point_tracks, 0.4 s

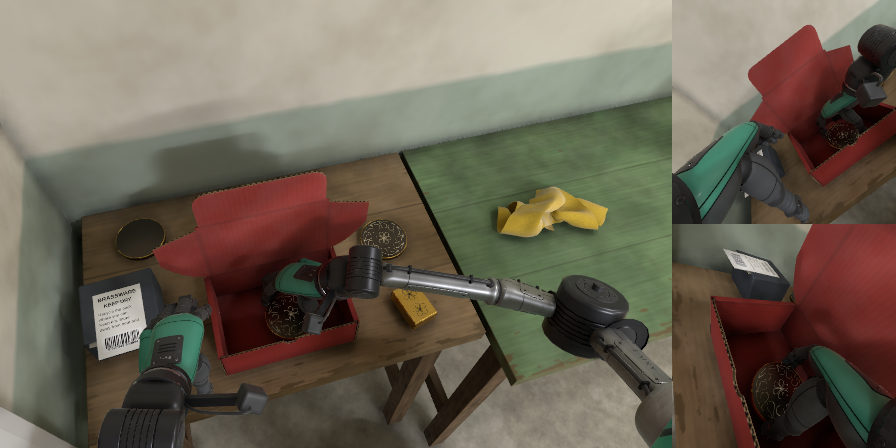R -78 157 900, -12 65 75, -84 -47 28, 88, tips 15 -4 124, 24 99 125, 6 99 125, -10 43 56, -22 42 51. L -181 175 700, 2 37 93, 16 92 -37, 96, tips 15 12 123, 21 -106 124, 4 -106 125, -13 -107 122, -28 -104 102. Base. Camera 851, 4 -57 -82
0: (294.8, 272.2, 0.811)
1: (316.3, 327.8, 0.885)
2: (266.5, 296.2, 0.915)
3: (0.015, -0.004, 0.124)
4: (0.024, 0.099, 0.125)
5: (0.006, 0.099, 0.125)
6: (-0.010, 0.043, 0.056)
7: (-0.022, 0.042, 0.051)
10: (177.0, 335.6, 0.589)
11: (206.5, 394.0, 0.679)
12: (200.8, 308.9, 0.721)
13: (0.015, 0.012, 0.123)
14: (0.021, -0.106, 0.124)
15: (0.004, -0.106, 0.125)
16: (-0.013, -0.107, 0.122)
17: (-0.028, -0.104, 0.102)
base: (0.000, 0.000, 0.000)

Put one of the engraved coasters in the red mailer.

0: (294.3, 269.2, 0.802)
1: (318.4, 327.0, 0.875)
2: (264.4, 293.0, 0.909)
3: (0.015, -0.013, 0.123)
4: (0.024, 0.104, 0.125)
5: (0.006, 0.108, 0.124)
6: (-0.010, 0.042, 0.060)
7: (-0.021, 0.040, 0.053)
